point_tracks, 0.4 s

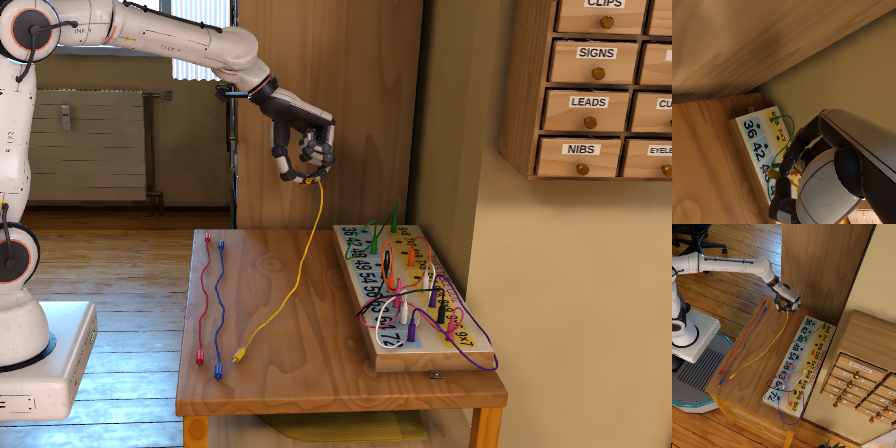R -54 -78 1604, 13 99 0, 86 -12 50, 0, tips 25 54 154, 28 79 157, 9 64 89, -14 61 79, -31 59 72. Base. Camera 1438, 5 -94 -35
0: (299.7, 123.7, 1.603)
1: (303.4, 184.2, 1.599)
2: (312.2, 183.3, 1.609)
3: (0.025, 0.054, 0.154)
4: (0.028, 0.079, 0.157)
5: (0.009, 0.064, 0.089)
6: (-0.014, 0.061, 0.079)
7: (-0.031, 0.059, 0.072)
base: (0.000, 0.000, 0.000)

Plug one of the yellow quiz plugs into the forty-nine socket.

0: (324.9, 137.7, 1.581)
1: (344.3, 194.2, 1.555)
2: (351.9, 192.5, 1.568)
3: (0.026, 0.066, 0.148)
4: (0.029, 0.066, 0.149)
6: (-0.015, 0.061, 0.079)
7: (-0.030, 0.059, 0.073)
